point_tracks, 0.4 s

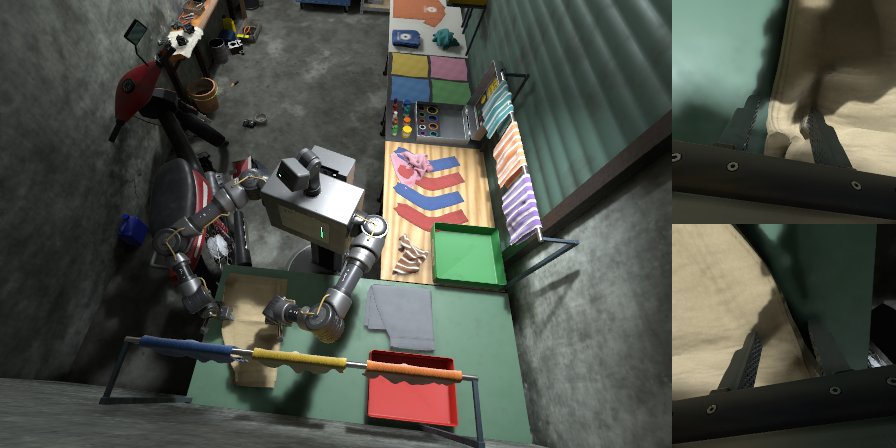R -493 421 1426, 8 49 87, -99 -4 12, 50. L -250 444 1419, -12 47 88, -99 -13 -7, 50. Base. Camera 2278, 2 -48 -88
0: (214.1, 310.1, 1.322)
1: (232.5, 317.5, 1.422)
2: (217.7, 316.3, 1.430)
10: (278.0, 316.7, 1.314)
11: (271.1, 321.5, 1.417)
12: (286.8, 323.2, 1.422)
base: (0.000, 0.000, 0.000)

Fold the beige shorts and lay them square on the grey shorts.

0: (214.8, 310.5, 1.323)
1: (232.6, 317.7, 1.422)
2: (220.4, 316.8, 1.431)
10: (277.2, 316.8, 1.316)
11: (270.7, 321.6, 1.418)
12: (283.8, 323.1, 1.423)
